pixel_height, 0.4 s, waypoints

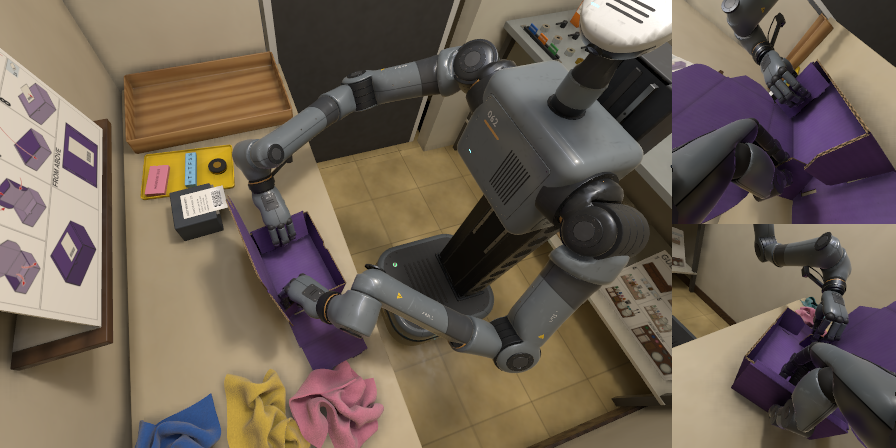R -114 814 436, 2 100 -4, 43 -5 -90, 35, tips 18 25 123, 26 76 125, 6 77 124, -15 75 121. L -61 802 236, -31 95 -4, 70 21 -68, 0, tips 15 -40 122, 24 -53 125, 6 -54 124, -13 -55 121. Base. Camera 857, 3 87 49, 100 -4 0

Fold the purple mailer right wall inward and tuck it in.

R282228040485501492497t500500500i500496499m500498500r500499500 L298300053500499500500t505474488i498520491m500508495r501508496 B500500500
